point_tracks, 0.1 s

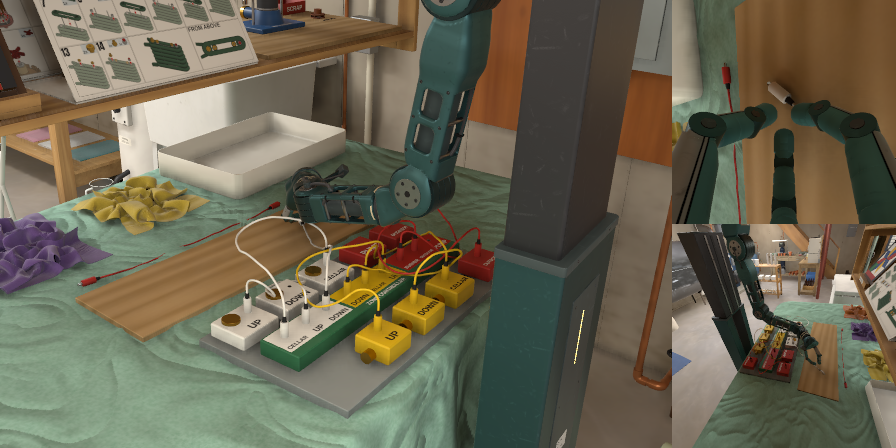R -72 -26 1732, -10 35 93, 8 94 -34, 15, tips 0 -16 152, 14 8 152, -14 8 152. Base. Camera 1549, 2 -91 -42
0: (306.3, 190.6, 1.621)
1: (302.4, 204.0, 1.738)
2: (303.4, 218.7, 1.726)
3: (0.000, -0.016, 0.152)
4: (0.014, 0.008, 0.152)
5: (-0.014, 0.008, 0.152)
base: (0.000, 0.000, 0.000)

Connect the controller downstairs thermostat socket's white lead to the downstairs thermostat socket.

0: (306.5, 195.8, 1.648)
1: (301.9, 208.6, 1.766)
2: (303.1, 223.2, 1.754)
3: (0.000, -0.015, 0.152)
